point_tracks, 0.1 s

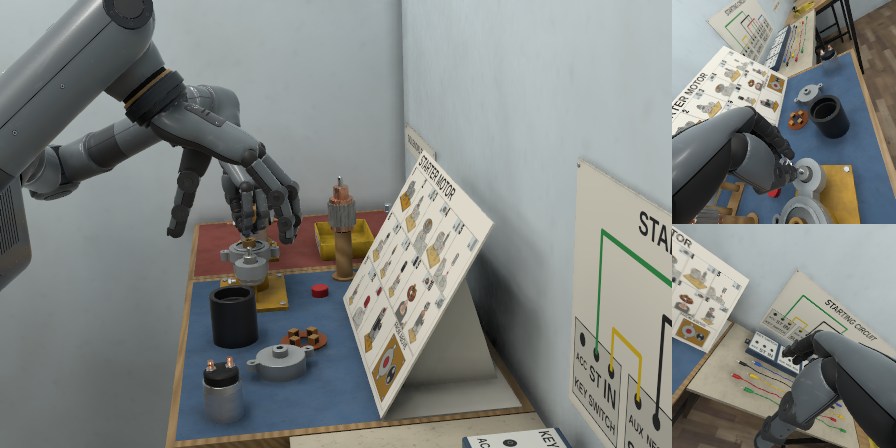R -107 0 914, 5 95 31, 100 -2 -7, 96, tips 17 -13 122, 29 106 124, 6 107 125, -18 107 121. L -155 3 1527, 5 95 29, -61 -20 77, 7, tips 17 -34 124, 24 -57 125, 6 -57 124, -13 -41 60. Base. Camera 1461, -5 -95 -31
0: (221.8, 108.3, 0.877)
1: (176.5, 224.7, 0.918)
2: (287.4, 221.9, 0.909)
3: (0.017, -0.013, 0.122)
4: (0.029, 0.106, 0.124)
5: (0.006, 0.107, 0.125)
6: (-0.018, 0.107, 0.121)
10: (239.7, 156.8, 1.491)
11: (241.3, 223.1, 1.537)
12: (249.5, 226.3, 1.516)
13: (0.017, -0.034, 0.124)
14: (0.024, -0.057, 0.125)
15: (0.006, -0.057, 0.124)
16: (-0.013, -0.041, 0.060)
base: (0.000, 0.000, 0.000)

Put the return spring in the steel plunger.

0: (222.3, 108.6, 0.877)
1: (177.0, 225.0, 0.918)
2: (288.0, 222.2, 0.909)
10: (240.0, 159.1, 1.493)
11: (242.2, 225.6, 1.536)
12: (248.3, 228.1, 1.521)
13: (0.018, -0.040, 0.122)
14: (0.024, -0.053, 0.124)
15: (0.006, -0.056, 0.124)
